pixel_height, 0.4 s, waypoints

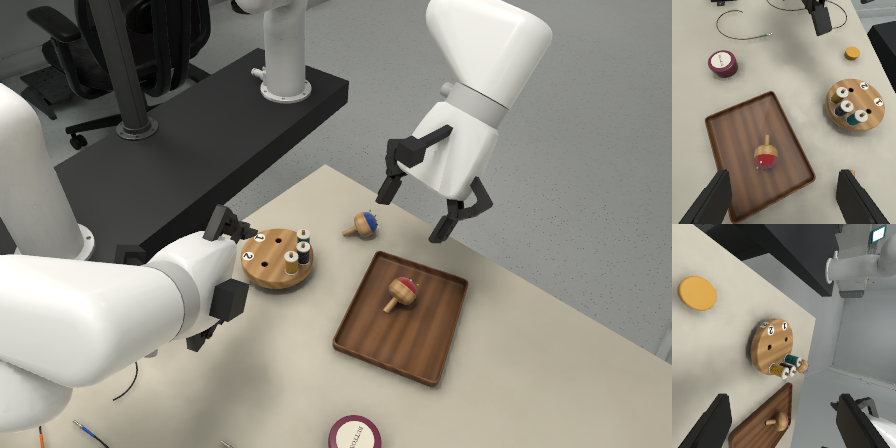R -102 500 421, 29 58 76, 20 -82 54, 89. L 126 486 512, -42 82 -38, -67 0 74, 89. Camera 626, 3 70 71, 100 -5 0

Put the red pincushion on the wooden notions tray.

done
